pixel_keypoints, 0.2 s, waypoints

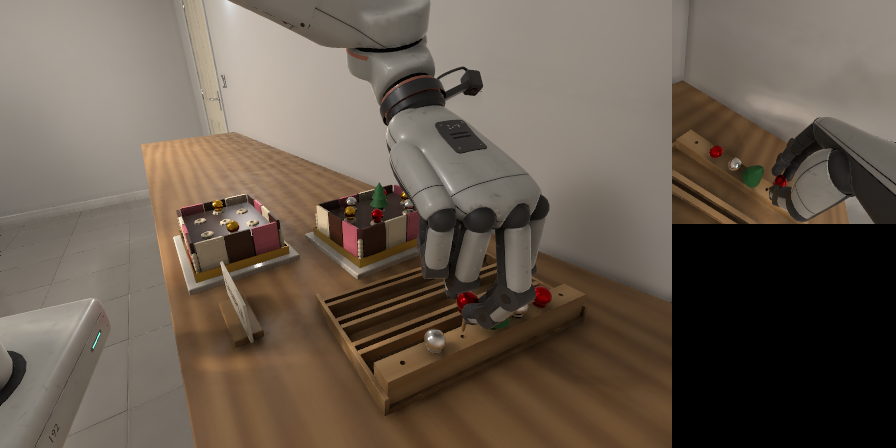R 142 74 350, 6 91 40, 40 35 -85, 14, tips 22 47 176, 34 81 178, 9 84 178, -14 58 85, -30 57 77. Camera 1121, -6 -91 -41

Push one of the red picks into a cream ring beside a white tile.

R631367475612537462626548496t501508498i499496499m499495498r499501496l500501498
